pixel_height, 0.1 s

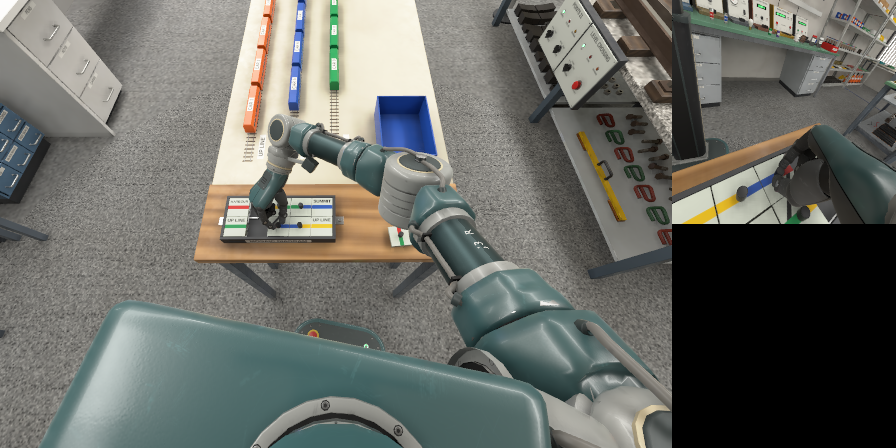R -148 630 286, 14 94 -32, -77 -10 -63, 0, tips 16 39 124, 15 64 125, 7 44 71, -10 41 63, -21 39 57. Base. Head 11 66. Camera 675, 0 91 41, 100 0 0

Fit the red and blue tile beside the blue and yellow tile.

R277221046500500500499t499501500i500499500m500500500r500500500l501500501
